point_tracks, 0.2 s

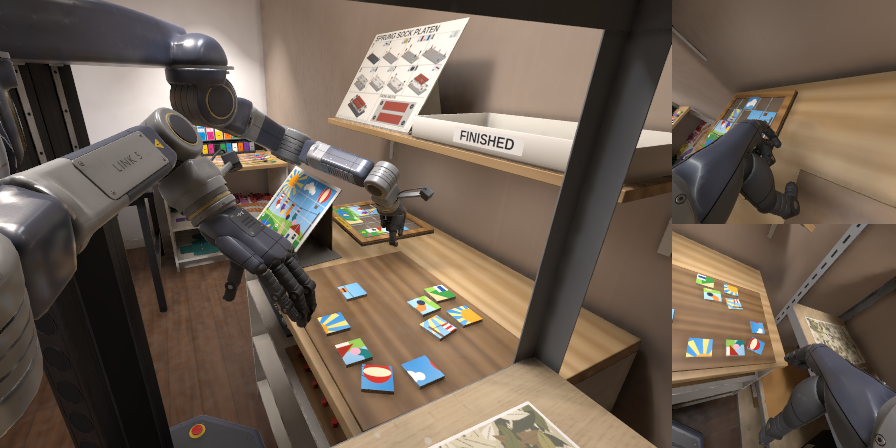R -94 105 479, -1 92 39, 97 11 -23, 96, tips 15 -12 123, 21 106 124, 4 106 125, -13 107 122, -28 104 102. L 176 48 988, 7 93 36, -35 36 -86, 36, tips 15 -12 112, 15 -82 113, 6 -43 74, -10 -41 66, -21 -39 59. Base. Camera 458, 1 -92 -39
0: (260.8, 218.7, 0.433)
1: (229.1, 292.7, 0.492)
2: (306.6, 306.5, 0.465)
3: (0.015, -0.012, 0.123)
4: (0.021, 0.106, 0.124)
5: (0.004, 0.106, 0.125)
6: (-0.013, 0.107, 0.122)
7: (-0.028, 0.104, 0.102)
10: (396.7, 199.5, 0.944)
11: (395.0, 243.9, 0.964)
12: (398.7, 235.9, 1.012)
13: (0.015, -0.012, 0.112)
14: (0.015, -0.082, 0.113)
15: (0.006, -0.043, 0.074)
16: (-0.010, -0.041, 0.066)
17: (-0.021, -0.039, 0.059)
base: (0.000, 0.000, 0.000)

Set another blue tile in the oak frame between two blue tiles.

0: (260.7, 218.8, 0.433)
1: (229.1, 292.8, 0.493)
2: (306.6, 306.6, 0.466)
10: (393.0, 205.1, 0.893)
11: (388.2, 251.6, 0.913)
12: (396.2, 243.7, 0.958)
14: (0.015, -0.083, 0.113)
15: (0.006, -0.044, 0.073)
16: (-0.010, -0.040, 0.066)
